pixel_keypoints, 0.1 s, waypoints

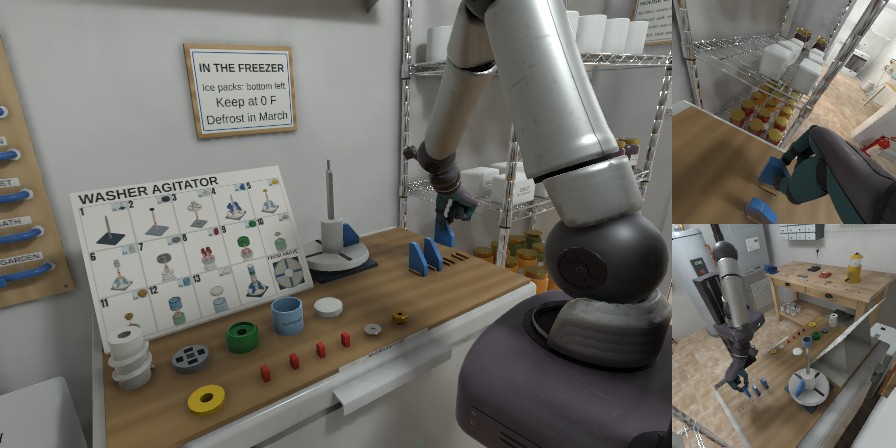R 273 1 937, -9 84 53, 85 -22 49, 0, tips 15 34 124, 17 55 126, 6 44 67, -10 40 60, -21 40 54. Base. Camera 432, -4 -94 -33

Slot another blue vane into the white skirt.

R605401472590471472596469473t502517494i503482493m500500498r500501498l500500498 B499500500
